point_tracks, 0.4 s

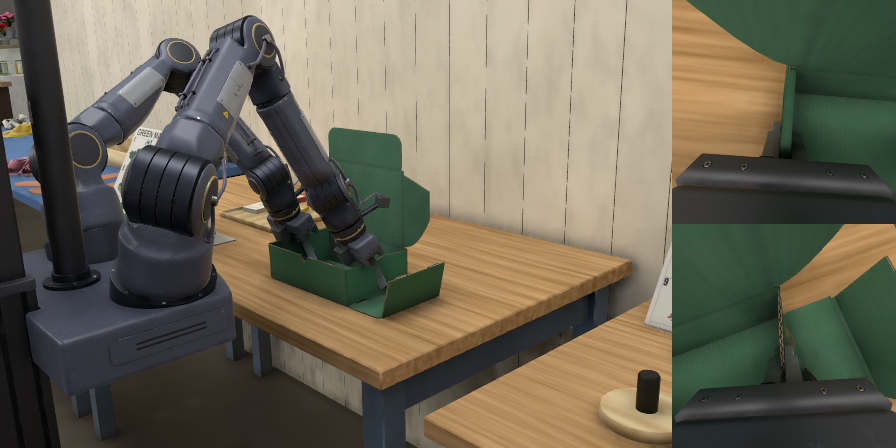R 87 117 1482, 46 79 41, 42 21 -88, 3. L -62 75 1645, 36 78 51, 66 18 -73, 10. Base. Camera 531, -4 -96 -27
0: (351.3, 234.2, 1.433)
1: (375.5, 279.0, 1.492)
2: (380.9, 282.2, 1.472)
10: (286.6, 214.4, 1.584)
11: (311.7, 257.9, 1.634)
12: (303.4, 255.1, 1.656)
base: (0.000, 0.000, 0.000)

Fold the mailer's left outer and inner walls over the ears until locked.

0: (351.3, 238.2, 1.435)
1: (377.2, 280.9, 1.496)
2: (382.7, 284.3, 1.475)
10: (286.6, 222.5, 1.589)
11: (313.0, 266.2, 1.635)
12: (302.6, 262.5, 1.664)
